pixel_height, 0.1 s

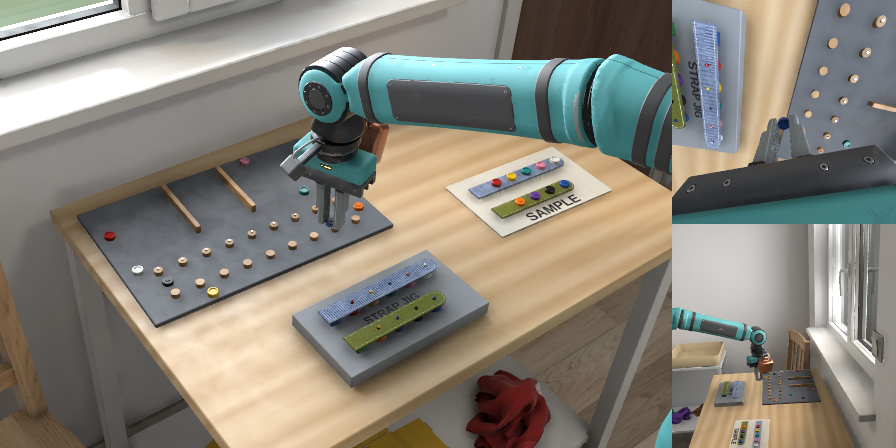R 31 834 1015, 0 100 0, -87 0 49, 15. Base. Camera 923, 3 64 77, 100 -4 0

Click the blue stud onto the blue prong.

R353225094500475500485 B500500500
